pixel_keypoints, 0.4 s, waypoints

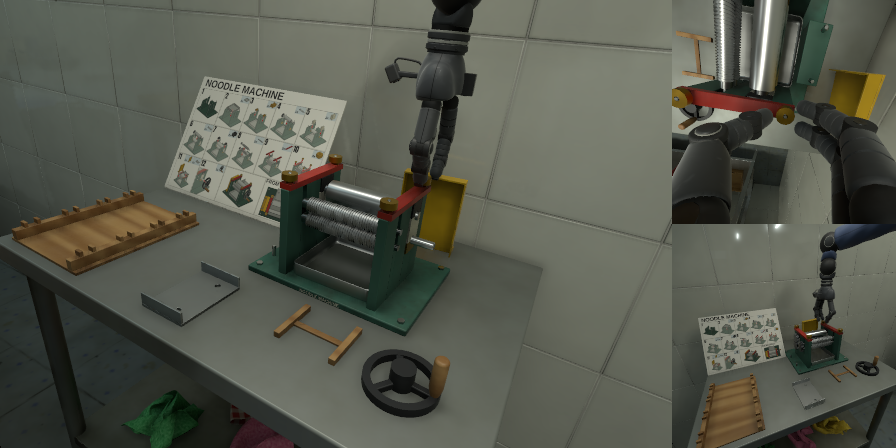R 145 -90 676, -9 91 42, 41 -35 84, 28, tips 0 -26 176, 15 25 178, -15 25 178. Camera 1193, 8 -91 -42

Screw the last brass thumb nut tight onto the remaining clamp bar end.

R602306502597426498579412504t500499500i500500500m500499500
